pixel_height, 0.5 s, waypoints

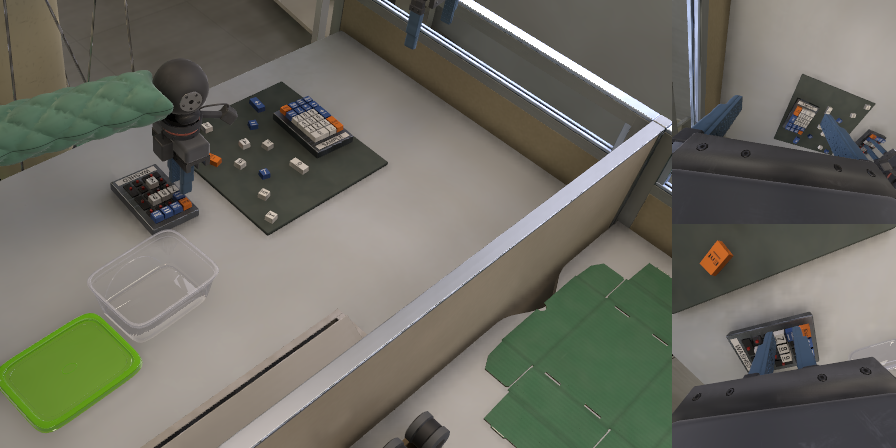R -139 1032 1066, 0 100 0, 63 0 -78, 25. L 279 802 1285, 0 100 0, -61 0 -79, 110. Camera 1088, 10 72 69, 99 -13 0

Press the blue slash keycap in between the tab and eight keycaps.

R246164051500509500500 L429028286500500500500
